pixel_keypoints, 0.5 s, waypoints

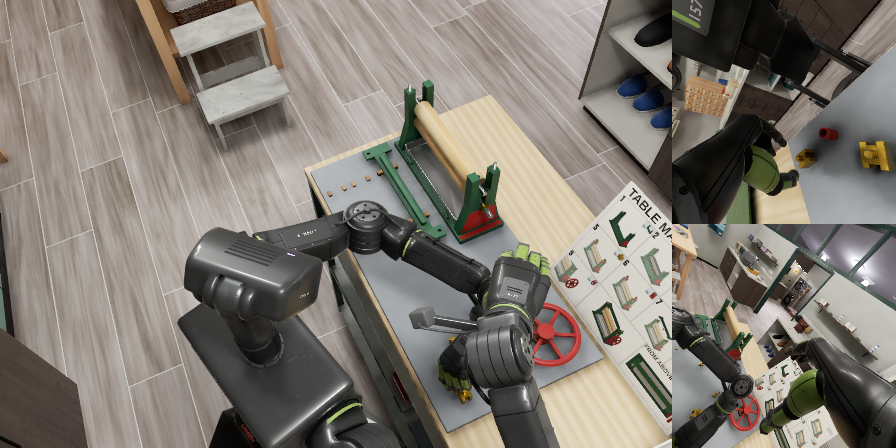R 252 102 913, 22 25 94, 31 -93 18, 96, tips 15 -12 123, 21 106 124, 4 106 125, -13 107 122, -28 104 102. L 261 321 1242, 27 78 57, 87 -45 20, 24, tips 15 -20 124, 15 -74 125, 6 -44 74, -10 -41 66, -21 -39 60. Base. Camera 1310, -11 -56 -82

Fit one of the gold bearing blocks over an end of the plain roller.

R667578501655654500675544500 L617680499637730499616748499t500500500i500500500m500500500r500500500l500500500 B500500500
